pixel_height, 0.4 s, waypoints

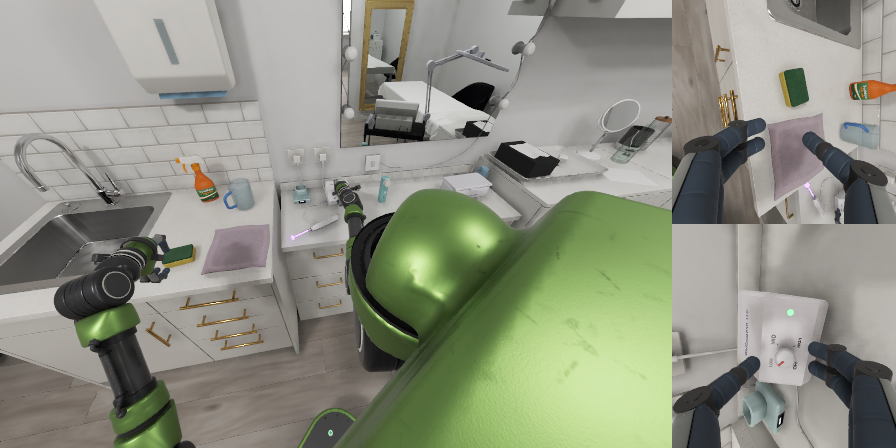R 12 667 919, -14 67 73, 32 73 -60, 52, tips 0 -35 145, 12 34 146, -12 34 147. L -474 502 385, -27 80 53, 3 -55 84, 40, tips 0 29 145, 12 -28 147, -12 -28 147. Camera 739, 0 69 73, 100 0 0

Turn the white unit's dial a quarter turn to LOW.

R341189123489500494501t500500500i500500500m500500500 L162259237t500500500i500500500m500500500
